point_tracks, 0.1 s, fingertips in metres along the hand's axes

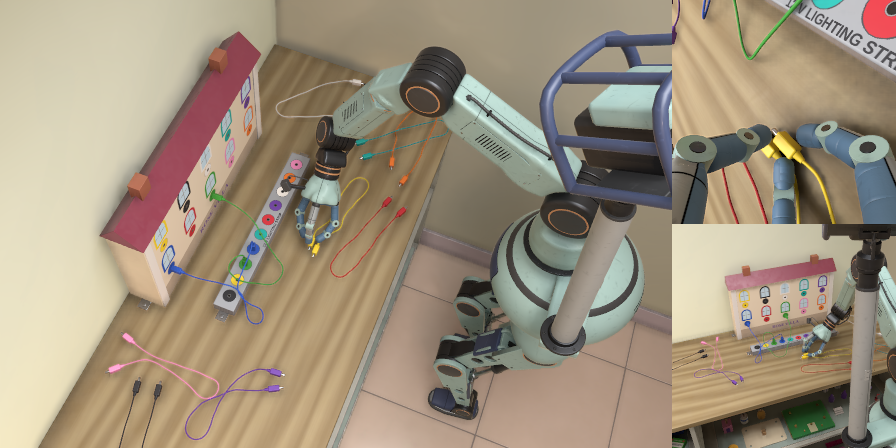R -58 28 1819, -24 92 31, 19 -27 94, 25, tips 0 -20 146, 18 10 146, -18 10 147. Base. Camera 2420, 4 -49 -87
0: (322.0, 187.1, 1.782)
1: (308.0, 237.4, 1.798)
2: (312.3, 232.2, 1.840)
3 thumb: (0.000, -0.020, 0.146)
4 index: (0.018, 0.010, 0.146)
5 middle: (-0.018, 0.010, 0.147)
base: (0.000, 0.000, 0.000)

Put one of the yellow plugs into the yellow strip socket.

0: (322.0, 188.1, 1.783)
1: (307.9, 238.3, 1.799)
2: (312.2, 233.0, 1.841)
4 index: (0.019, 0.011, 0.146)
5 middle: (-0.017, 0.010, 0.147)
